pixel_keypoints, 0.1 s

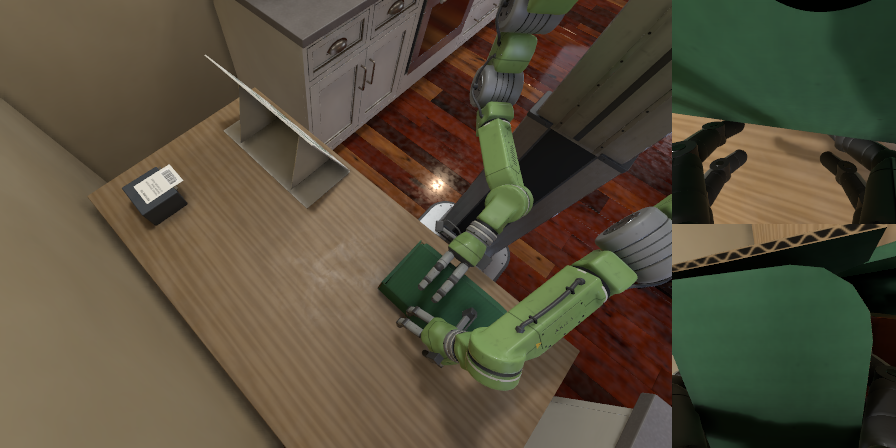R 218 148 690, -62 77 14, 35 11 93, 91, tips 18 -54 146, 18 53 146, -18 52 147, -18 -53 146. L 199 264 727, -23 20 95, 66 75 0, 76, tips 18 46 147, 18 -46 146, -18 -46 147, -18 46 147. Base. Camera 1625, 2 -41 -91

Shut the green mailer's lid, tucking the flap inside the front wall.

R628537508591596483592595507t500492500i500509500m500512499r500491500 L609675500593682500569640500t500500500i500500500m500500500r500500500 B500500500
